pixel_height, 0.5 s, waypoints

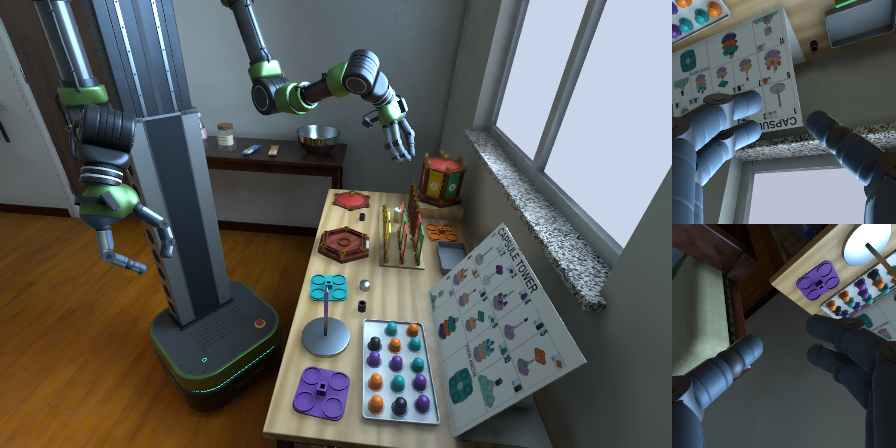R -324 391 499, 49 85 -19, 64 -21 74, 30, tips 0 -24 145, 12 23 146, -12 23 146. L 193 315 861, 42 86 -28, 56 0 83, 31, tips 0 24 146, 12 -23 147, -12 -23 147. Base. Camera 722, 1 53 85, 100 -3 0

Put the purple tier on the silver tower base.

R149257332500500500501t500500500i500500500m500500500 L405152408500500500501t500500500i500500500m500500500 B524506515
